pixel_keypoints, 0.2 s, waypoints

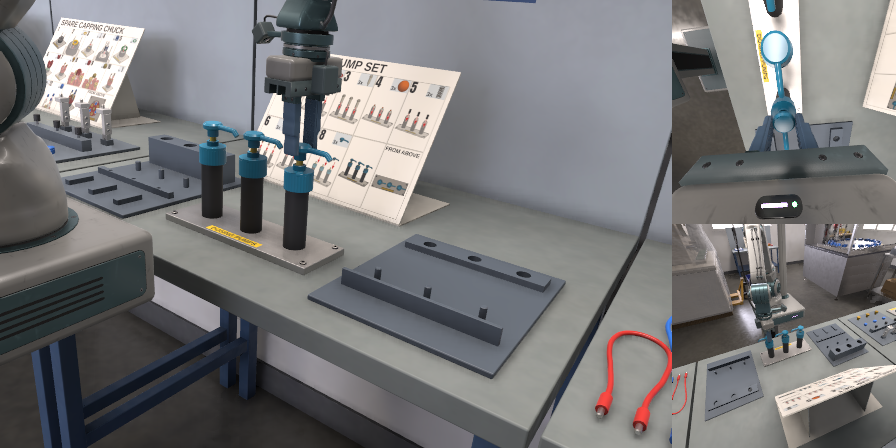R -50 -113 780, -8 93 36, 59 -25 77, 30. Base. Camera 339, 8 -93 -36

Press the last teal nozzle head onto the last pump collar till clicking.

R469253501455386506473380496 B500500500
